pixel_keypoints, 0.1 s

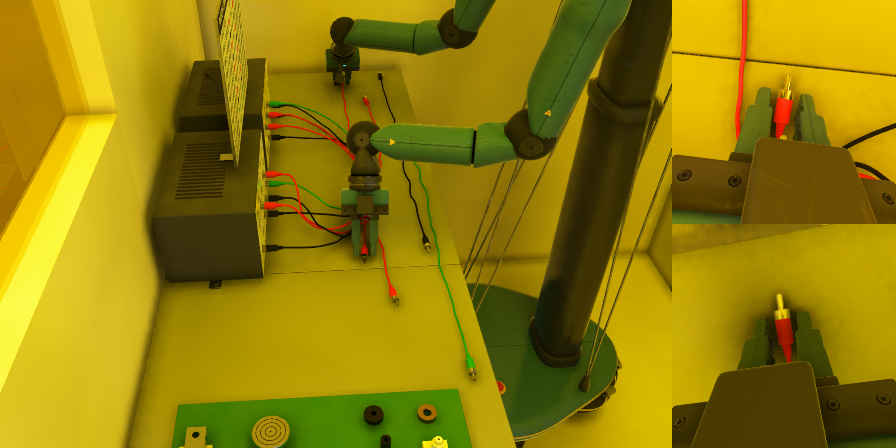R 17 -433 1949, -2 37 93, 100 -7 5, 24. L 59 51 1341, 1 99 15, -100 0 3, 24. Base. Camera 895, -2 -78 -62

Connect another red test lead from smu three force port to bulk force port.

R506247500500284500509283500 L528449500521535500534535501 B500500500
